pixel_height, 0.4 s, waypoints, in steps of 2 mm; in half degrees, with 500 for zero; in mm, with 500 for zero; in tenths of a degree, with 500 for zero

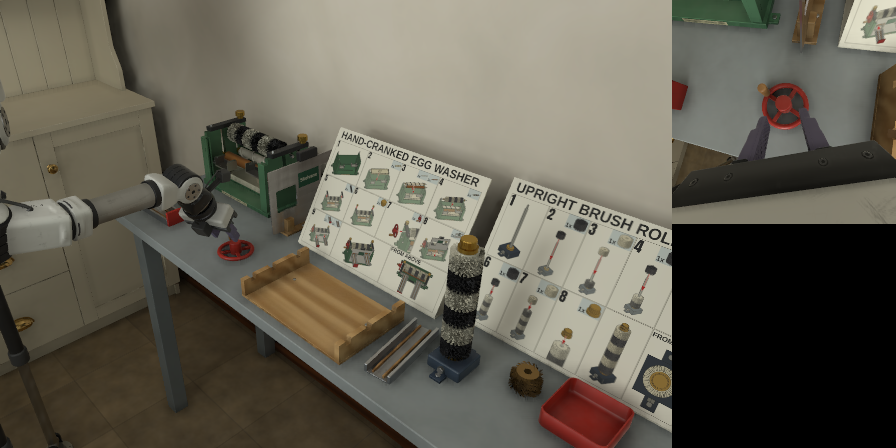R -259 679 1153, 22 82 52, 93 0 -38, 42. Base. Camera 1529, 0 49 87, 100 0 0

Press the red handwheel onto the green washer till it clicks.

R233243402500501499500 B500500500
